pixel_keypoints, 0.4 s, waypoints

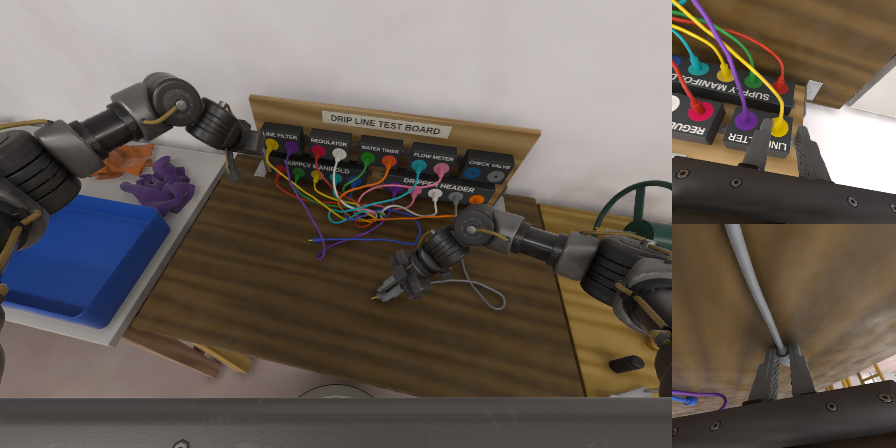R 126 178 742, -55 62 56, 30 77 -56, 14. L -212 -191 757, 12 0 99, -98 -17 12, 28. Base. Head 0 54. Camera 722, 0 -58 -81

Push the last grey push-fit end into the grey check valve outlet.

R590552467554587465557597475 L397370500 B500500500
